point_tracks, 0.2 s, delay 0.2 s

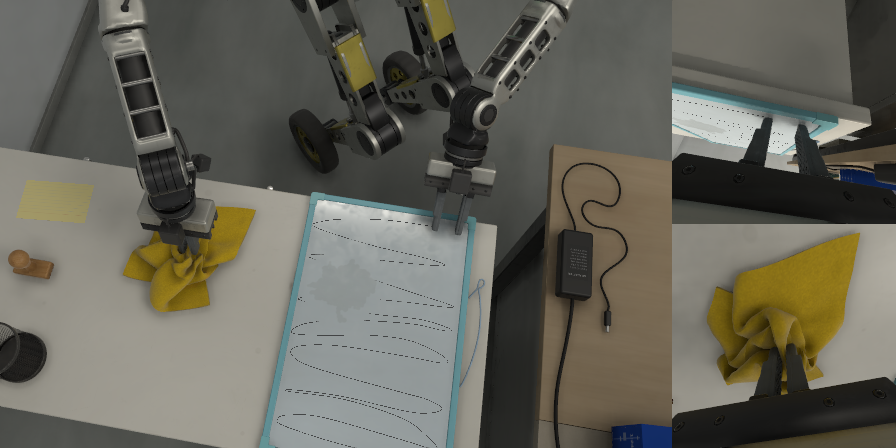R -251 37 1034, -3 53 84, 99 15 -6, 8. L 196 2 1063, -13 90 42, 98 18 -7, 30. Camera 1017, -1 -35 -94
0: (174.3, 205.5, 0.933)
1: (180.2, 243.4, 1.035)
2: (196.0, 245.9, 1.033)
10: (461.5, 159.8, 1.012)
11: (460.7, 226.5, 1.061)
12: (432.5, 221.5, 1.065)

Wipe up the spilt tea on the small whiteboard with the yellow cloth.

0: (175.5, 207.0, 0.936)
1: (175.1, 243.2, 1.039)
2: (203.4, 247.7, 1.036)
10: (461.9, 158.5, 1.007)
11: (461.1, 225.2, 1.057)
12: (432.8, 220.2, 1.061)
